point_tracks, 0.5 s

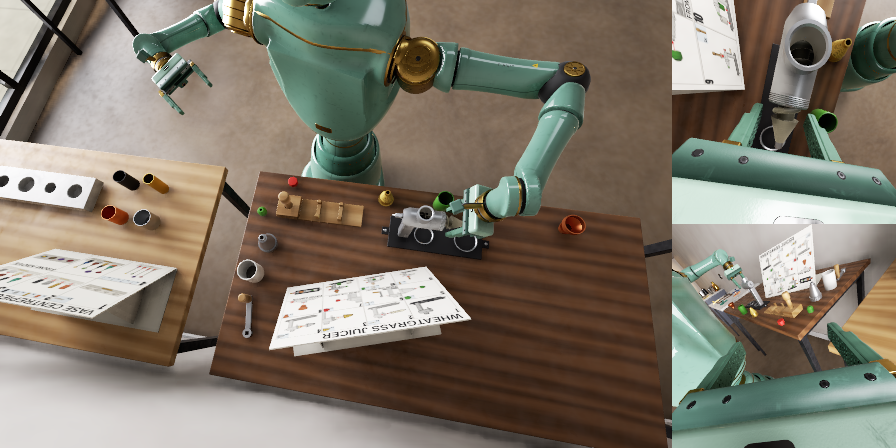R -431 -386 948, 68 73 -7, -73 68 5, 110. L 297 -5 801, -27 23 93, 15 -95 28, 56. Base. Camera 949, -5 -29 -96
0: (167.2, 68.1, 0.956)
1: (207.9, 80.5, 0.945)
2: (177.6, 110.7, 0.951)
10: (484.6, 207.9, 0.689)
11: (451.5, 207.1, 0.812)
12: (450.2, 235.2, 0.790)
base: (0.000, 0.000, 0.000)

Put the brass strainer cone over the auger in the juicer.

0: (167.3, 68.0, 0.956)
1: (208.0, 80.5, 0.944)
2: (177.7, 110.6, 0.951)
10: (494.3, 206.0, 0.675)
11: (459.1, 205.5, 0.798)
12: (458.0, 234.1, 0.776)
base: (0.000, 0.000, 0.001)
